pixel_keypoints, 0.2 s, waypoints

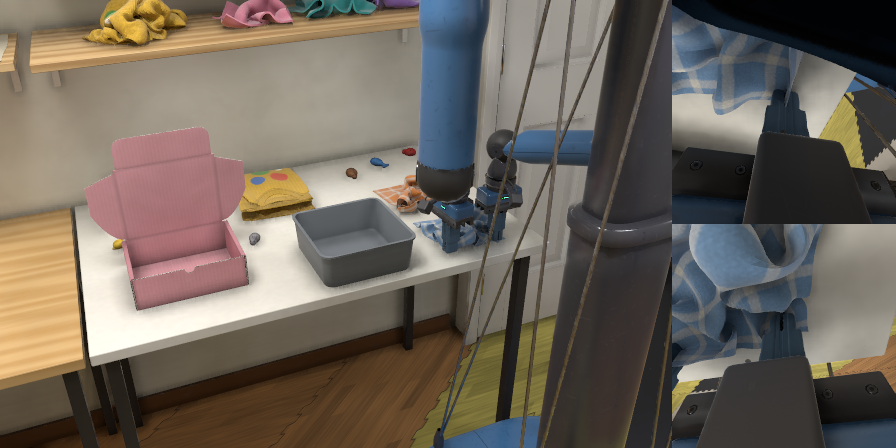R 378 24 1583, 3 88 48, 93 -20 31, 2. L 263 51 1536, 2 87 49, 45 43 -79, 2. Base. Camera 1584, -3 -88 -48

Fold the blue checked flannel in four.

R663436496656507497662504496 L615455496614528497610523493 B500501500
